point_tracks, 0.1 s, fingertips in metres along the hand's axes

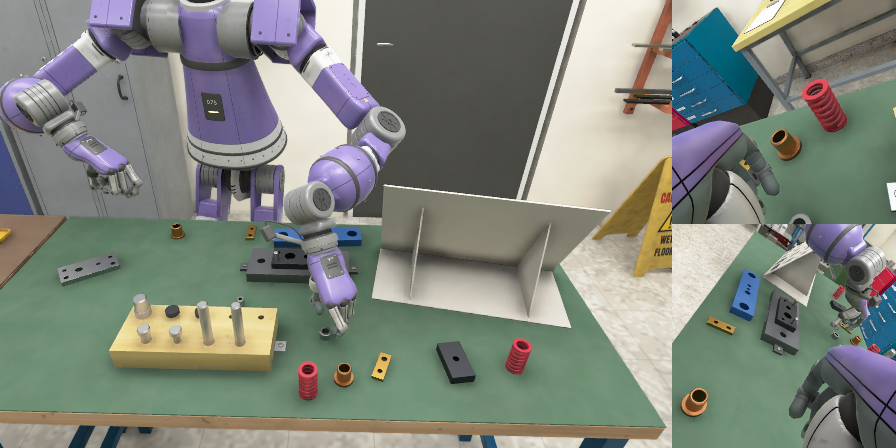R -463 -58 956, -3 84 55, 96 17 -20, 26, tips 16 18 107, 16 75 108, 6 43 75, -10 40 66. L -16 182 818, -3 84 55, -49 -49 72, 24, tips 16 -19 107, 16 -74 108, 6 -44 73, -10 -40 65. Base. Camera 632, 3 -84 -55
0: (103.1, 143.0, 0.890)
1: (108.0, 194.0, 0.961)
2: (126.6, 197.4, 0.951)
3 thumb: (0.016, 0.018, 0.107)
4 index: (0.016, 0.075, 0.108)
5 middle: (0.006, 0.043, 0.075)
6 ring: (-0.010, 0.040, 0.066)
10: (328.1, 271.9, 0.752)
11: (320.7, 315.4, 0.834)
12: (332.4, 331.2, 0.802)
13 thumb: (0.016, -0.019, 0.107)
14 index: (0.016, -0.074, 0.108)
15 middle: (0.006, -0.044, 0.073)
16 ring: (-0.010, -0.040, 0.065)
base: (0.000, 0.000, 0.000)

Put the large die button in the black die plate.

0: (103.1, 143.1, 0.890)
1: (108.0, 194.1, 0.961)
2: (126.6, 197.5, 0.952)
5 middle: (0.006, 0.044, 0.075)
10: (328.1, 272.0, 0.753)
11: (320.5, 315.2, 0.835)
12: (332.6, 331.7, 0.802)
15 middle: (0.006, -0.044, 0.074)
16 ring: (-0.010, -0.040, 0.067)
